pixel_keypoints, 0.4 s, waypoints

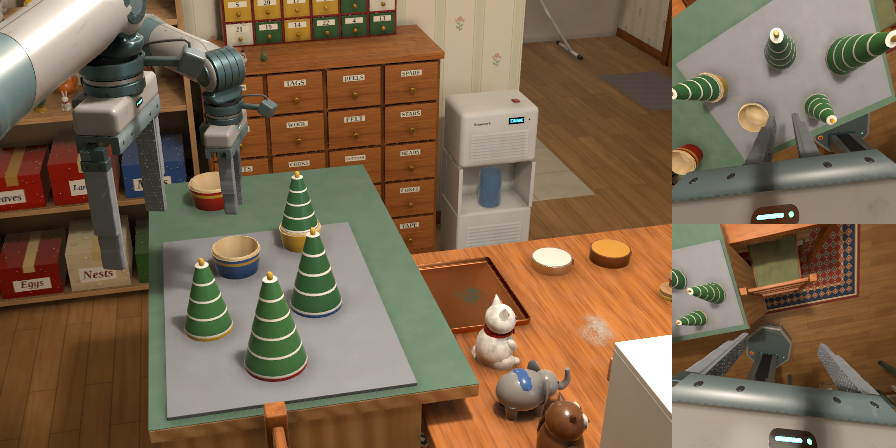R -228 4 1004, 2 88 47, -14 47 -87, 128. L -191 -40 1645, 4 88 48, -14 48 -87, 30. Base. Camera 947, -3 -88 -47

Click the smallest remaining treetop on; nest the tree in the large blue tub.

R286358500321462500277552500 L362429458364529459372510460 B500500500
